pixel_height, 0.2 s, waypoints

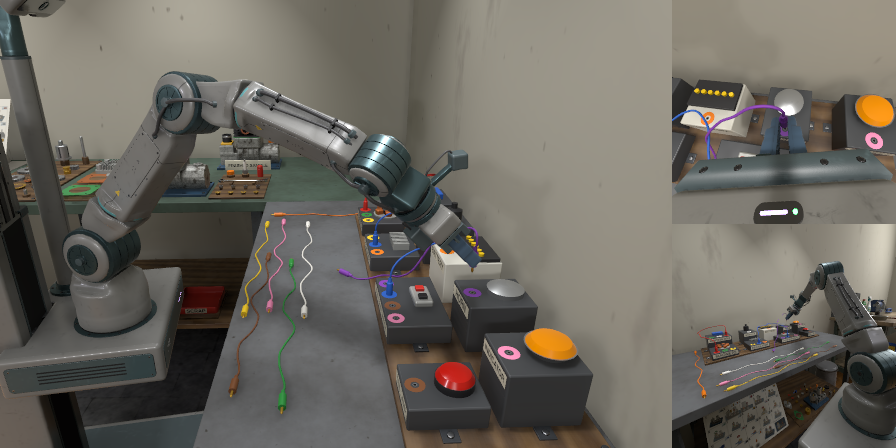R 213 327 677, 68 71 17, 25 0 -97, 10. Camera 495, 0 37 93, 100 0 0

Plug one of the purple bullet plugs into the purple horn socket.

R468267145500500500490
